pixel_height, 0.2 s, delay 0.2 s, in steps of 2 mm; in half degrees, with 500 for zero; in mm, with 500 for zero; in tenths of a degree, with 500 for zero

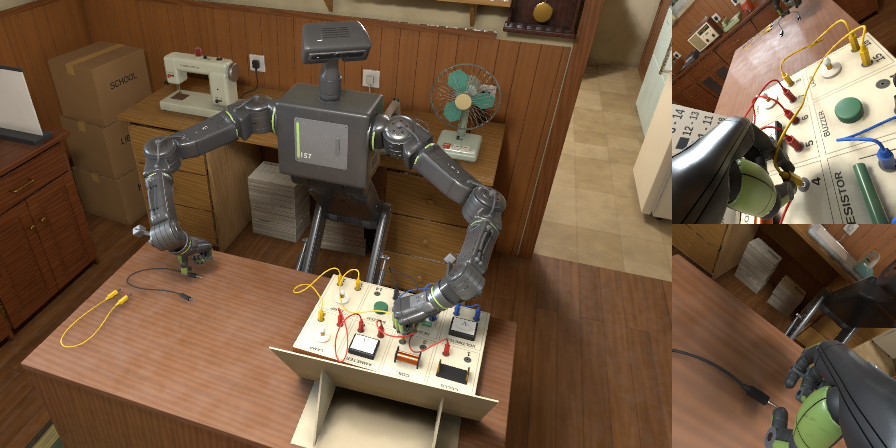R -390 1007 1193, 0 100 0, 33 0 94, 13, tips 18 27 106, 18 66 107, 6 44 74, -10 40 66, -22 39 60. L 179 973 929, -6 100 4, 99 6 -8, 0, tips 13 -37 123, 19 -57 125, 7 -44 63, -10 -42 57, -22 -41 51. Base. Camera 1827, 1 58 82, 100 -1 0

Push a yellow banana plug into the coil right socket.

R193267410500500500501i500500500m500500500r500500500l500500499 L403330426t504481493i501522490m500500500r500500500l500500500 B500500500
